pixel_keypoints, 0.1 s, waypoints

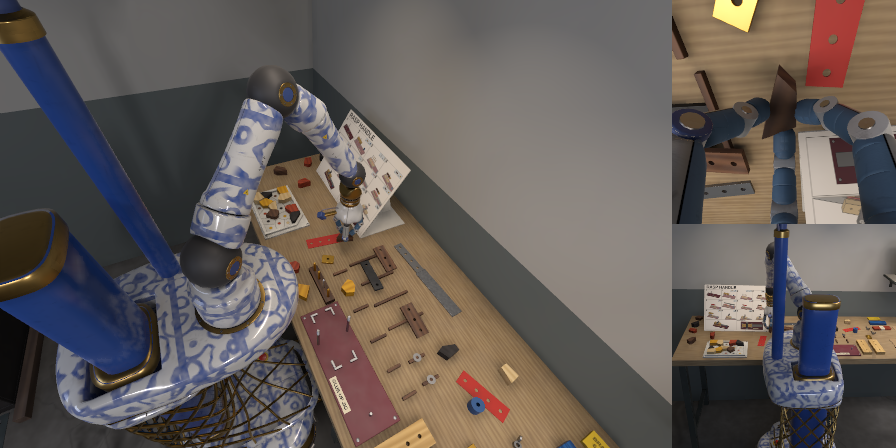R 37 32 1022, -3 67 74, 19 -72 67, 18, tips 0 -20 146, 15 9 146, -12 7 146. Base. Camera 842, 4 -68 -74

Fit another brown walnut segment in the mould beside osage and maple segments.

R488461524486503528490497517t500508497i494493497m506494497 B500501500
